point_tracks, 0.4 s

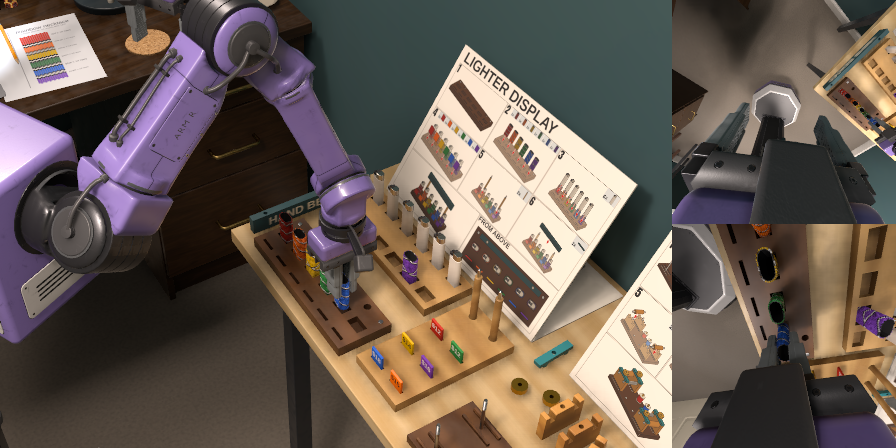R 9 95 1574, 0 72 69, 86 -35 37, 17. L -275 -295 1615, 0 72 69, 86 35 -37, 94. Base. Camera 1225, 0 -72 -69
0: (341.4, 228.5, 1.491)
1: (330.8, 287.9, 1.567)
2: (351.1, 279.1, 1.581)
10: (154.7, -27.1, 1.532)
11: (192.6, 49.9, 1.594)
12: (136.3, 29.7, 1.636)
base: (0.000, 0.000, 0.000)

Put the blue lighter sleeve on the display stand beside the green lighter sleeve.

0: (340.7, 232.2, 1.497)
1: (335.5, 289.2, 1.576)
2: (346.4, 284.4, 1.583)
10: (154.6, -27.1, 1.532)
11: (192.5, 49.9, 1.594)
12: (136.2, 29.7, 1.636)
